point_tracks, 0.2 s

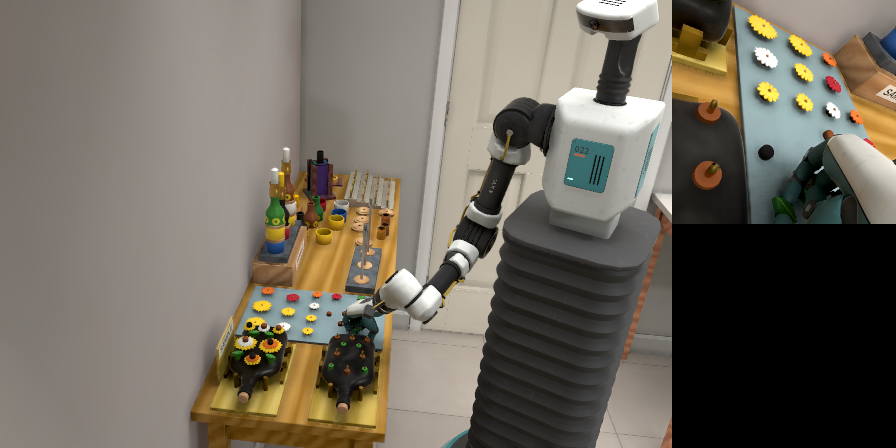R 58 295 1603, -3 89 45, -77 -31 56, 2, tips 18 35 106, 18 59 107, 6 44 65, -9 40 58, -21 40 53. Base. Camera 977, 4 -89 -45
0: (360.1, 299.2, 1.549)
1: (361.1, 340.4, 1.596)
2: (354.4, 336.9, 1.609)
3: (0.018, 0.035, 0.106)
4: (0.018, 0.059, 0.107)
5: (0.006, 0.044, 0.065)
6: (-0.009, 0.040, 0.058)
7: (-0.021, 0.040, 0.053)
base: (0.000, 0.000, 0.000)

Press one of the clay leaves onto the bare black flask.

0: (360.2, 291.6, 1.538)
1: (360.9, 333.2, 1.586)
2: (354.7, 330.0, 1.597)
3: (0.018, 0.038, 0.104)
4: (0.019, 0.056, 0.106)
5: (0.006, 0.044, 0.064)
6: (-0.010, 0.041, 0.058)
7: (-0.021, 0.040, 0.052)
